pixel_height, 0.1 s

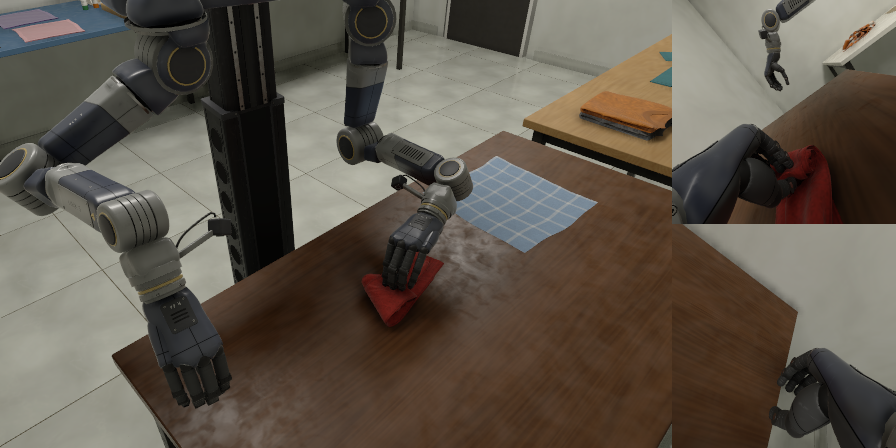R -182 583 441, 0 100 0, 59 0 -80, 28, tips 15 25 124, 21 69 125, 4 68 125, -12 69 122, -28 71 109. L 101 666 727, -28 88 -38, 52 47 71, 12, tips 15 -33 124, 21 -59 127, 4 -61 127, -13 -59 122, -29 -63 110. Base. Camera 835, -1 59 81, 100 1 0

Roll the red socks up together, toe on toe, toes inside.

R208376252500500500501t500500500i500500500m500500500r500500500l499500500 L394274175513500491510t501505500i500493497m500495499r500494499l501496499 B500500500
